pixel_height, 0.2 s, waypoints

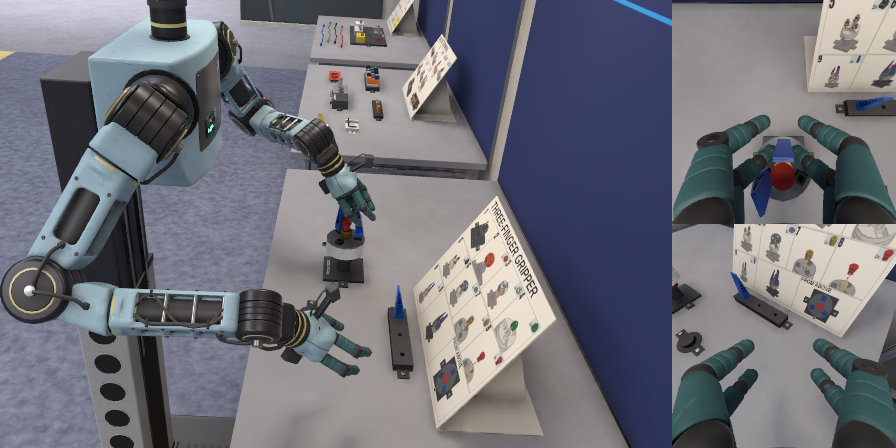R 57 698 784, 62 64 46, 59 0 -81, 60, tips 19 -38 131, 19 38 131, -19 38 131, -19 -38 131. L 105 672 1215, 57 82 -1, -2 1 -100, 28, tips 18 22 131, 19 -22 131, -19 -15 130, -19 14 130. Base. Camera 837, 3 50 87, 100 -6 0

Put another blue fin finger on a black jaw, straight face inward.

R344346138500500500499t500500500i500500500m500500500r500500500 L363214164500500500499i500500500m500513495r500488495 B500500500
